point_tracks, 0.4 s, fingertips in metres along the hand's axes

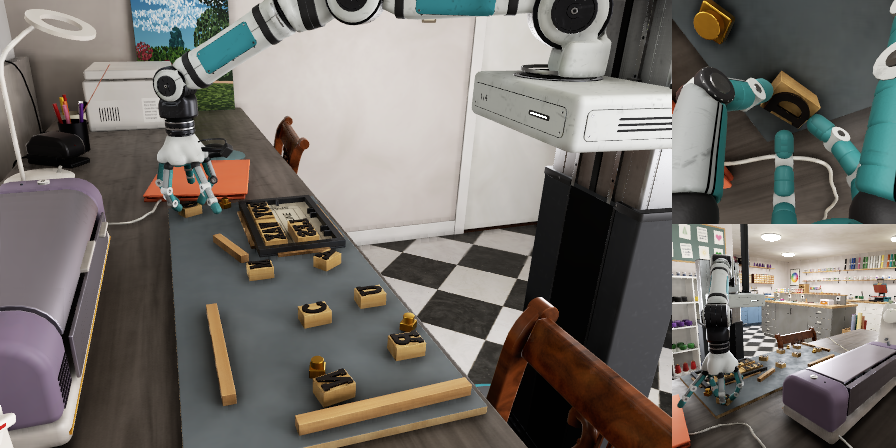R -327 -51 1177, -1 93 37, -88 17 -44, 40, tips 0 -28 147, 108 -35 134, 17 24 147, -16 22 146, -111 -36 131. Base. Camera 436, 1 -93 -37
0: (181.2, 146.2, 1.132)
1: (200.3, 197.7, 1.190)
2: (172.7, 201.8, 1.163)
3 thumb: (0.000, -0.028, 0.147)
4 index: (0.108, -0.035, 0.134)
5 middle: (0.017, 0.024, 0.147)
6 ring: (-0.016, 0.022, 0.146)
7 little: (-0.111, -0.036, 0.131)
base: (0.000, 0.000, 0.000)

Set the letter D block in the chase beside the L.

0: (180.2, 136.4, 1.124)
1: (195.9, 189.1, 1.179)
2: (175.3, 192.1, 1.159)
3 thumb: (0.000, -0.026, 0.146)
4 index: (0.109, -0.036, 0.133)
5 middle: (0.015, 0.021, 0.146)
6 ring: (-0.015, 0.020, 0.146)
7 little: (-0.106, -0.034, 0.135)
